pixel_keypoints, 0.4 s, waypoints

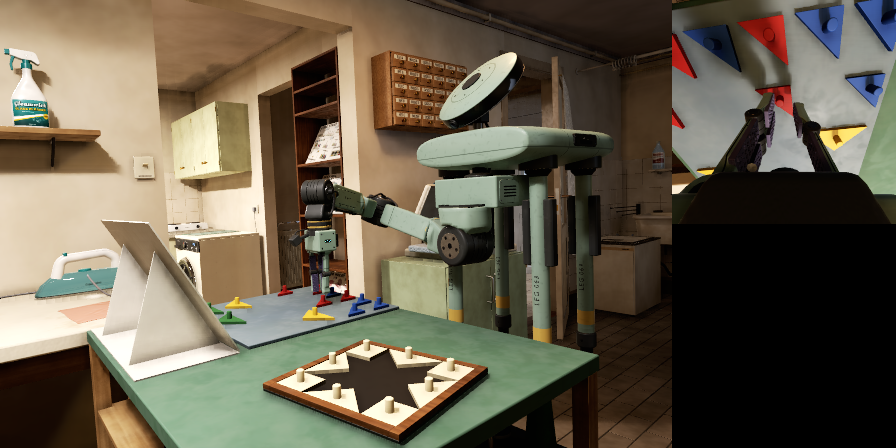R -36 162 1187, 5 100 6, 50 3 -87, 24. Base. Camera 294, -5 -100 -6

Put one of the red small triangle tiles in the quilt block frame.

R483524503482589503490593504 B500500500
